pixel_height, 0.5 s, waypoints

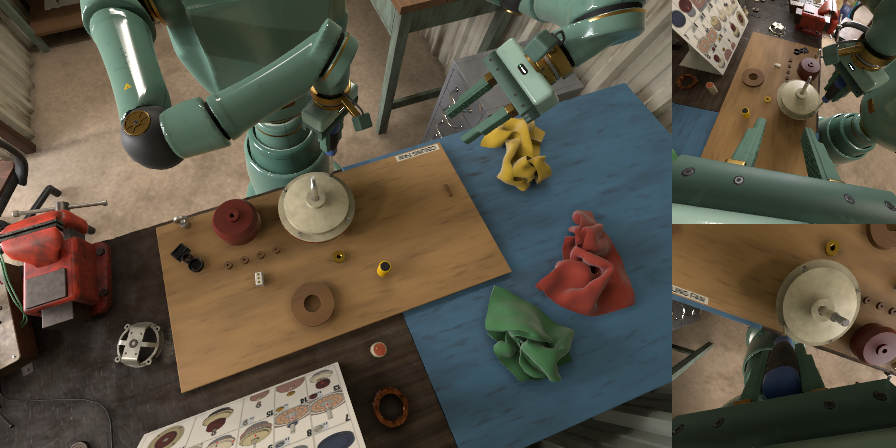R -9 576 426, 0 100 -1, -60 -1 -80, 29. L 207 442 359, -67 70 -23, -33 0 95, 45. Base. Camera 801, 0 93 38, 100 0 0

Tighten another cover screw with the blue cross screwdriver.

R330139222500493500490 L461122359
